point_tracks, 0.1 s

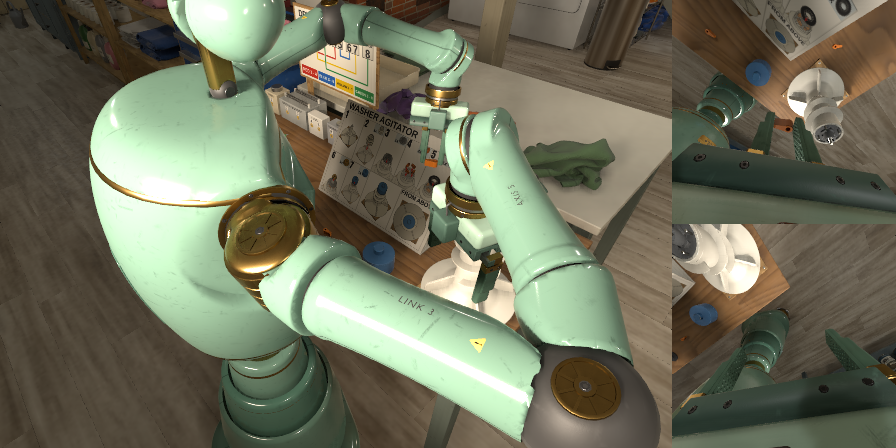R 181 62 626, 5 73 68, 36 62 -69, 110. L 209 -144 900, -2 84 54, 96 18 -23, 26. Base. Camera 850, -5 -73 -68
0: (469.0, 203.1, 0.544)
1: (432.8, 236.0, 0.671)
2: (481.4, 296.1, 0.580)
10: (440.0, 101.2, 0.835)
11: (442.0, 158.0, 0.895)
12: (420.5, 155.1, 0.906)
base: (0.000, 0.000, 0.000)

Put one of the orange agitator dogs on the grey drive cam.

0: (469.2, 203.3, 0.544)
1: (432.8, 236.0, 0.671)
2: (481.4, 296.2, 0.581)
10: (470.1, 114.8, 0.803)
11: (462.0, 172.0, 0.865)
12: (452.5, 169.6, 0.873)
